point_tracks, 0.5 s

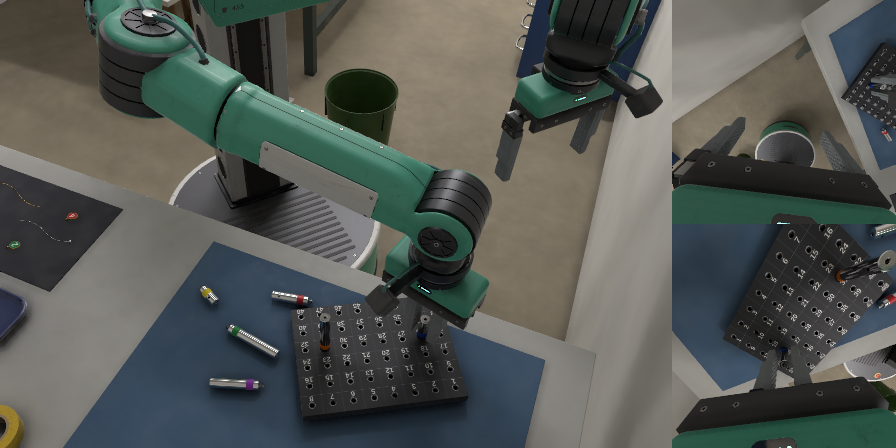R 110 128 804, -2 66 75, -79 -47 38, 20. L 263 -87 816, -1 66 75, -90 32 -30, 110. Camera 729, 1 -66 -75
0: (436.4, 266.8, 0.713)
1: (436.5, 333.5, 0.796)
2: (409.1, 316.3, 0.811)
10: (568.8, 76.0, 0.726)
11: (499.7, 169.7, 0.796)
12: (581.6, 140.1, 0.835)

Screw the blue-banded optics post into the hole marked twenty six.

0: (435.7, 266.3, 0.714)
1: (429.6, 321.8, 0.807)
2: (415.3, 327.3, 0.801)
10: (569.1, 75.8, 0.726)
11: (499.9, 169.5, 0.796)
12: (581.8, 139.9, 0.835)
